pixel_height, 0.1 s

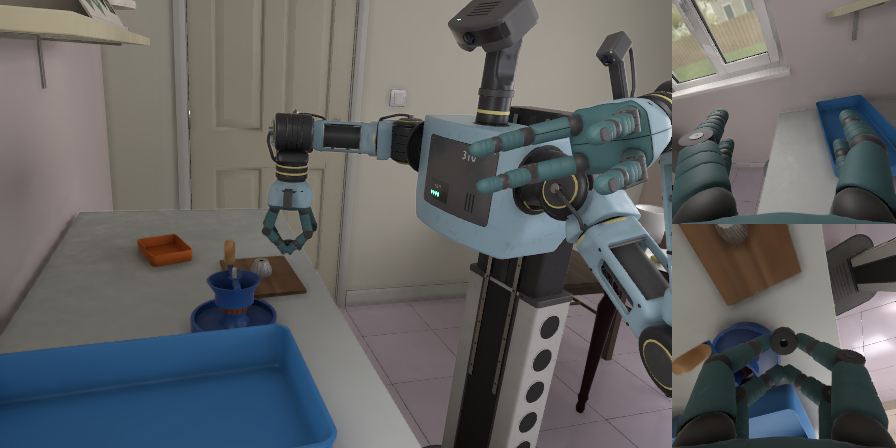R -69 347 899, 0 100 -1, 100 0 -3, 19, tips 18 -18 130, 19 18 131, -19 4 126, -19 -6 126. L 178 71 417, -87 22 -43, -37 26 89, 112, tips 19 66 131, 19 -66 131, -19 -66 131, -19 66 131. Base. Camera 495, 2 31 95, 100 -7 0

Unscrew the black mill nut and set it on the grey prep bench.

R290270088501529500485t500519492i501470484m500484491r500516491 L537162423500500500500 B500500500
